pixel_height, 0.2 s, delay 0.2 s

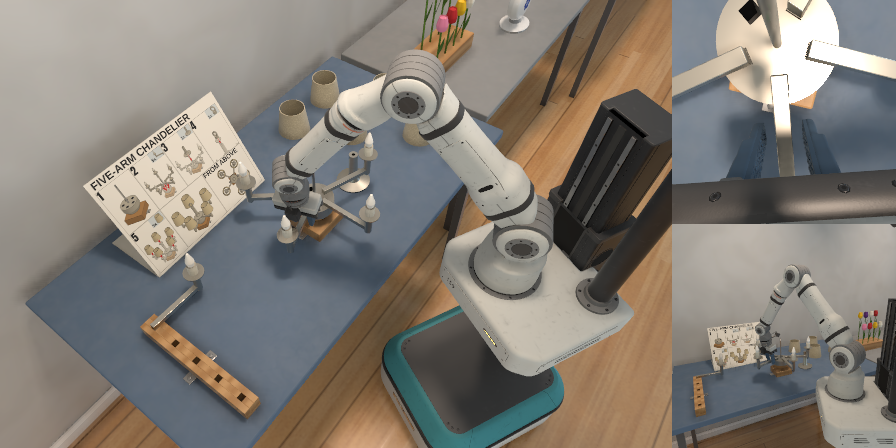R -104 1051 826, 7 97 21, 95 0 -32, 34. Base. Camera 1157, -2 79 61, 100 2 0

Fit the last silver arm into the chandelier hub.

R302215117500502500508
